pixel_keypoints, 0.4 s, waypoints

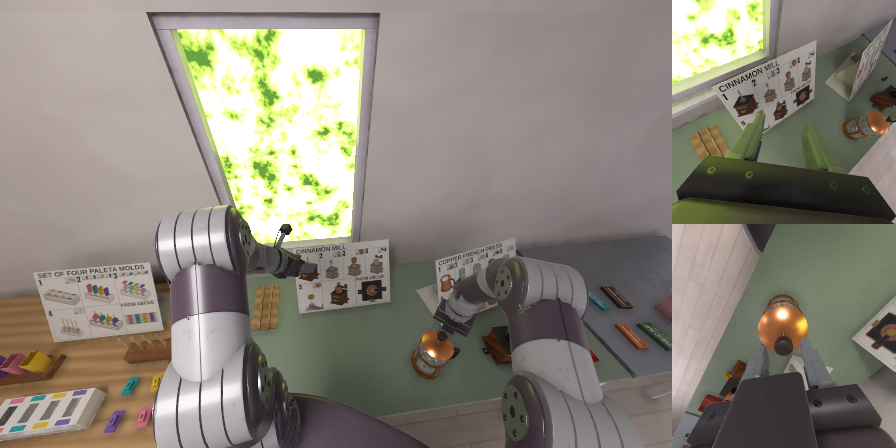R 341 343 761, 0 76 65, -78 -40 47, 46. L -100 123 757, 44 20 88, 80 36 -48, 52. Base. Camera 1867, 0 -76 -65

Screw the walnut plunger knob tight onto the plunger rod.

R615637539614675535593657534 L443553501 B500500500
